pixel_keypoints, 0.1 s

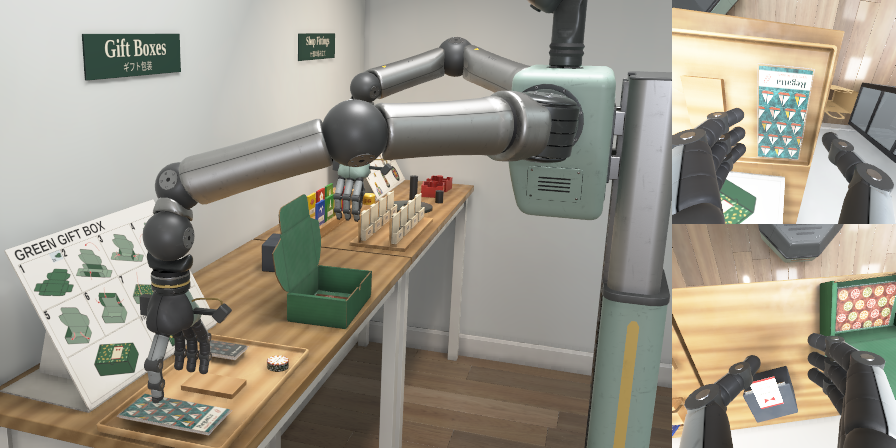R 42 -31 1897, -5 98 18, -33 16 -93, 54, tips 0 -37 145, 23 35 147, 0 35 146, -23 35 147. L -257 244 1200, -1 97 25, -30 23 -93, 89, tips 0 54 145, 23 -53 147, 0 -53 147, -23 -53 147. Base. Camera 1408, 2 -97 -25

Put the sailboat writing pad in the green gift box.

R518410500521477502511483498t500500500i500501500m500501500r500500500 L334624498318753495354709499i500499500m500499500r500499500 B500500500
